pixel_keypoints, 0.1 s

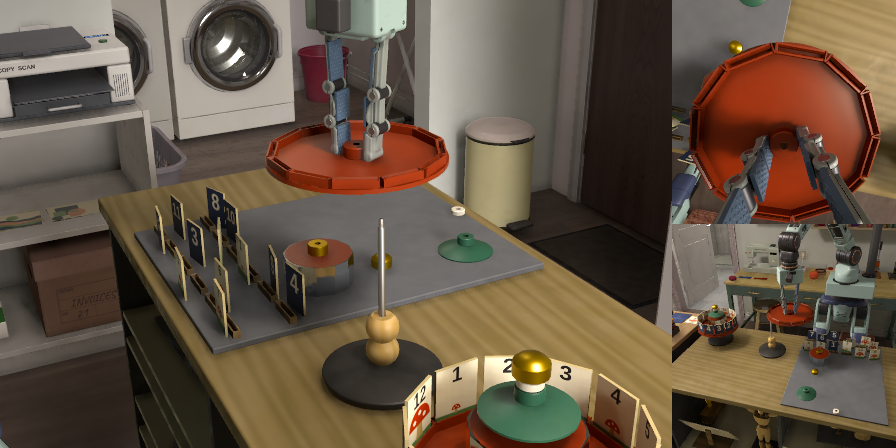R 23 -98 1029, 2 91 41, 80 23 -55, 31. Base. Camera 582, -3 -91 -40

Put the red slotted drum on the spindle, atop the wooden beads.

R531240455515397455548408459 B500500500
